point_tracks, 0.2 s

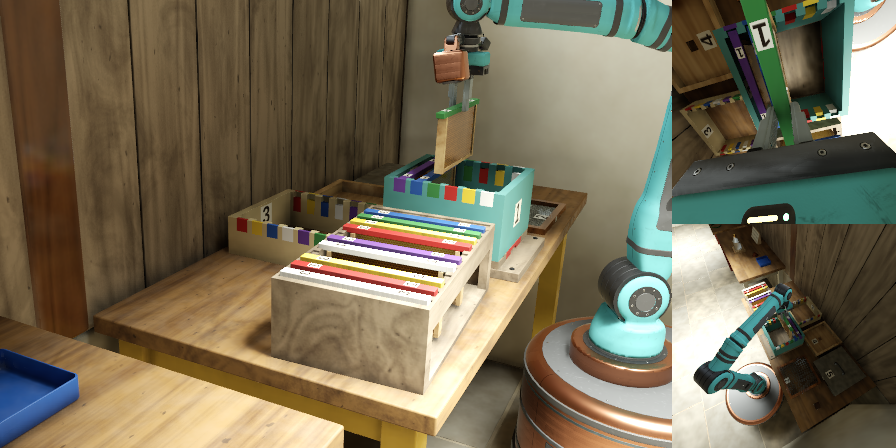R 279 -269 1646, -3 95 32, 88 18 -43, 19. Camera 609, 3 -95 -32
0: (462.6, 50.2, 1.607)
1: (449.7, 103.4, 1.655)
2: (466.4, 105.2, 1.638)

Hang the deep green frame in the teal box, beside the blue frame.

0: (462.3, 53.9, 1.609)
1: (453.4, 107.4, 1.653)
2: (462.0, 108.3, 1.644)
